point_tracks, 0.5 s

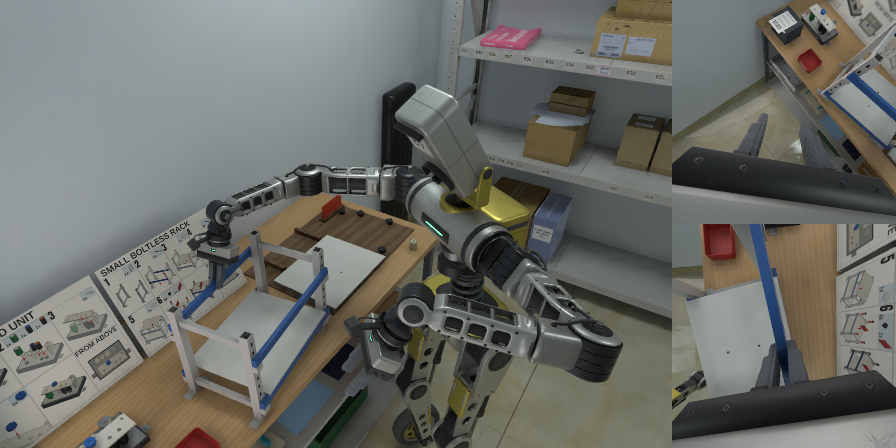R -339 169 1405, -11 96 27, -90 -21 38, 12. L 28 291 937, -52 73 44, -8 -56 83, 45. Base. Camera 1943, -3 -83 -55
0: (217.5, 242.4, 1.373)
1: (219.9, 283.9, 1.399)
2: (210.9, 281.0, 1.411)
10: (385.3, 336.4, 0.884)
11: (347.9, 363.1, 0.964)
12: (351.6, 390.9, 0.910)
base: (0.000, 0.000, 0.000)

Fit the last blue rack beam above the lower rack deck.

0: (218.3, 245.7, 1.380)
1: (219.3, 286.3, 1.409)
2: (213.6, 284.5, 1.416)
10: (385.5, 336.4, 0.884)
11: (348.0, 363.1, 0.964)
12: (351.7, 390.9, 0.910)
